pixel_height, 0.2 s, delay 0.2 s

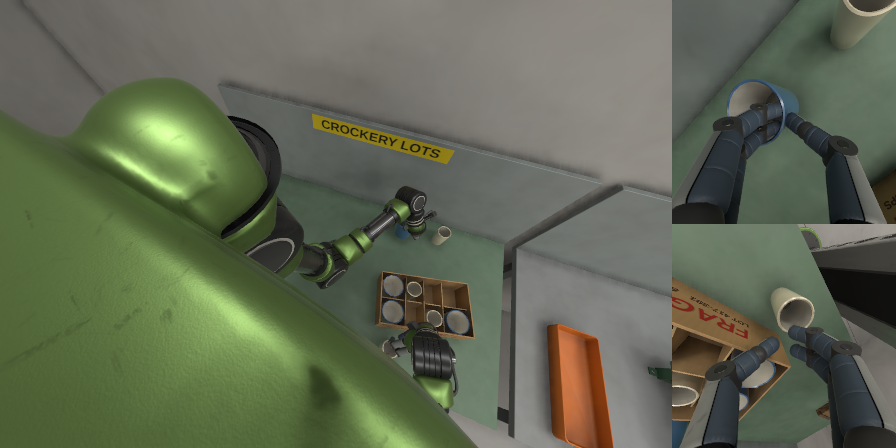R 196 787 16, -27 96 -2, -79 -24 -56, 10, tips 0 -14 145, 12 13 147, -12 13 147. L 303 819 424, 17 93 33, 37 25 -89, 0, tips 0 9 144, 12 -8 146, -12 -8 147. Base. Camera 921, 0 88 48, 100 0 0

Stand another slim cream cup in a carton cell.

R398343132501500498501t500499500i500499499m500501500 L421220200503510499500t500478488i500517491m500520490 B500500500
